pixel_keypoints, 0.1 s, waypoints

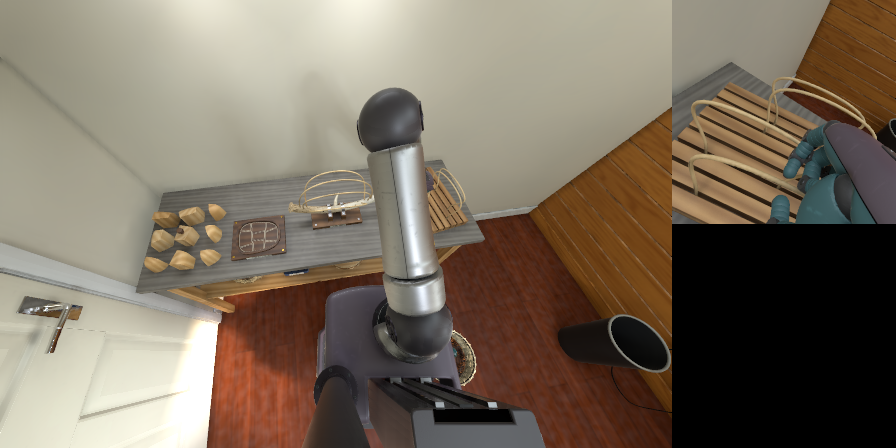R 305 -148 893, -11 27 96, 95 -24 18, 9, tips 18 30 106, 18 64 108, 6 44 74, -10 40 66, -22 39 59. Base. Head 0 60. Camera 864, 0 -50 -87

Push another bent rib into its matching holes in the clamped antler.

R590421500573443501577442499t500505500i501495500m500500500r500500500l501501499 B501500500 E499497
